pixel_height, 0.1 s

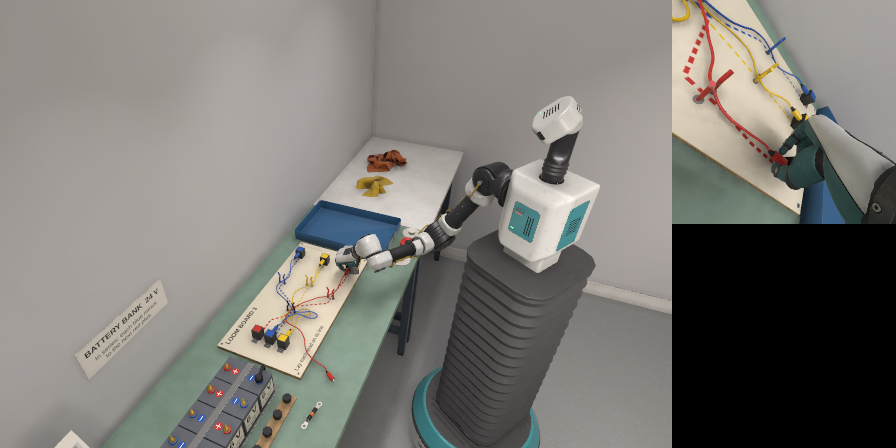R 34 1153 1284, 13 95 28, -92 1 40, 7, tips 17 32 124, 15 62 125, 6 45 63, -10 43 56, -22 42 51. Base. Camera 1200, -1 58 81, 100 1 0

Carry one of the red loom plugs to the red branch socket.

R345271045500500500502t499499500i500501500m500500500r500500500l501499501 B500500500
